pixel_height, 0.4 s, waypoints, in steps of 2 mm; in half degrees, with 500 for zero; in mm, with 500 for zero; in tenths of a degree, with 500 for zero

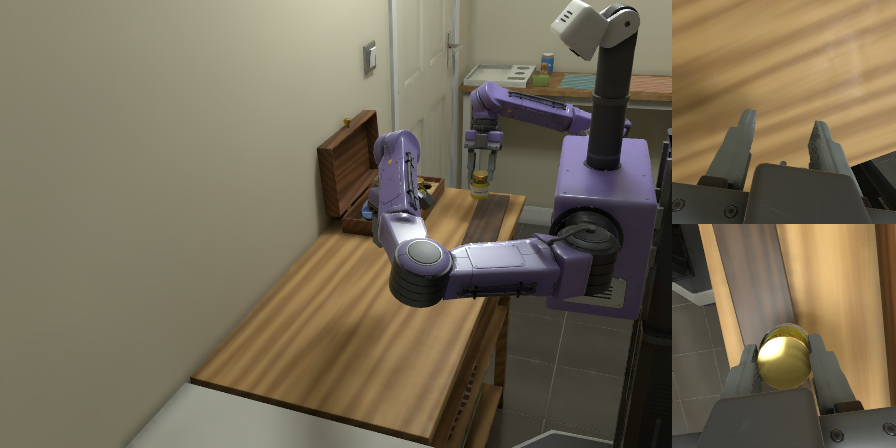R 351 715 1668, -12 94 -31, -92 0 39, 43. L 73 671 1263, -9 99 14, 84 0 54, 49. Base. Camera 1642, -3 45 89, 100 7 0

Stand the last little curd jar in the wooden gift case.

R448157467500500501491 L388235486 B500500500
